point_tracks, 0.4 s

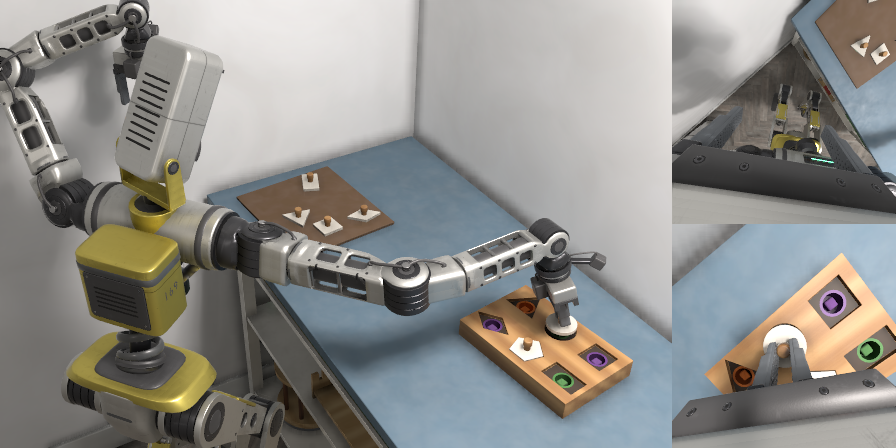R 455 185 1688, 29 76 58, 13 57 -81, 16. L -409 -264 1832, 2 82 58, 92 21 -32, 110. Base. Camera 1214, -1 -82 -58
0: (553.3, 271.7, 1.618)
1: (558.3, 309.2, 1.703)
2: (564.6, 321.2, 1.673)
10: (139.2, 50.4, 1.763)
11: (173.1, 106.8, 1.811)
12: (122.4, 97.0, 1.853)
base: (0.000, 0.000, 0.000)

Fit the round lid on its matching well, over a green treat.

0: (552.6, 274.8, 1.623)
1: (558.0, 313.0, 1.706)
2: (563.3, 323.0, 1.681)
10: (139.3, 50.4, 1.763)
11: (173.1, 106.9, 1.811)
12: (122.4, 97.0, 1.853)
